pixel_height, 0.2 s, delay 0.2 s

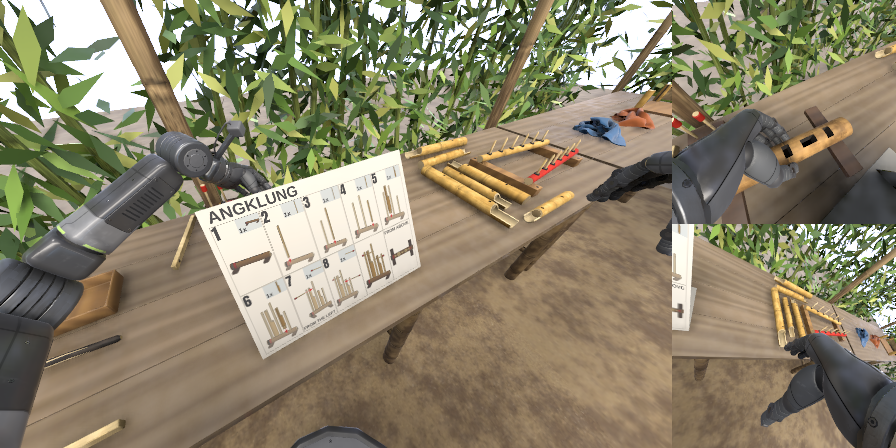R 446 231 258, 0 100 0, 6 0 100, 96, tips 15 -12 123, 21 106 124, 4 106 125, -13 107 122, -28 104 102. L -183 357 493, 57 82 -2, 23 -19 -95, 34, tips 16 -22 124, 21 -72 126, 4 -71 126, -13 -67 122, -28 -67 110. Base. Camera 486, -1 68 73, 100 1 0

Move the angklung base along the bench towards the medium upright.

R628217254500500500500 L269196129500500500485t501472491i500516496m500509497r500504499l500500500 B489513504
